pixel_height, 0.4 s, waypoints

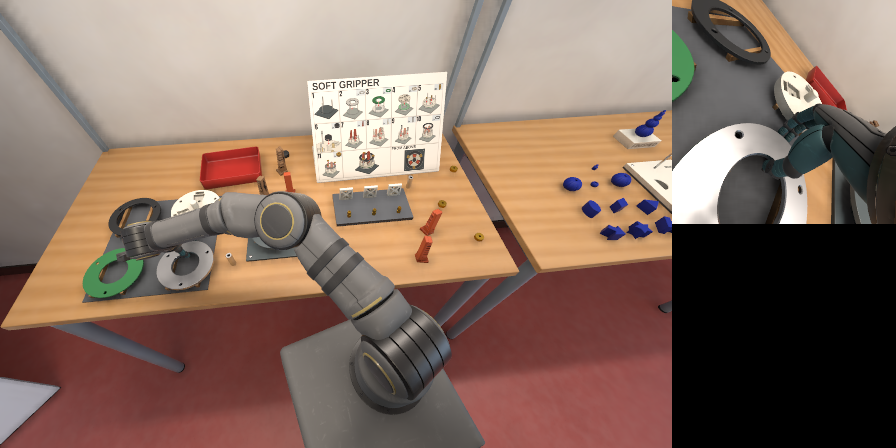R -397 643 401, 0 100 0, -12 0 99, 40, tips 13 13 105, 18 66 106, 4 65 105. Base. Camera 663, 0 80 59, 100 0 0

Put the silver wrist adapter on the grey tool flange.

R188245020499499500489t500502500i500490500m500495500
